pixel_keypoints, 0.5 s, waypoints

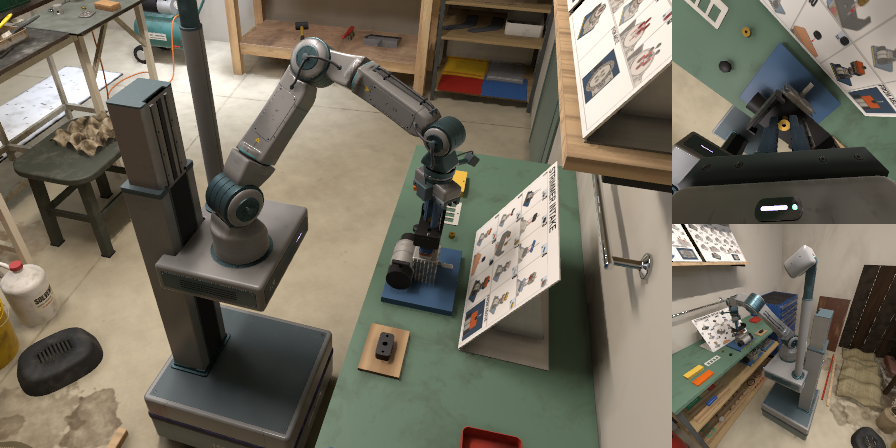R 226 -12 1294, -1 77 64, 50 55 -66, 16. Base. Camera 987, 0 -77 -63

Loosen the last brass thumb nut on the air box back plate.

R601428500589491490601489511 B500500499
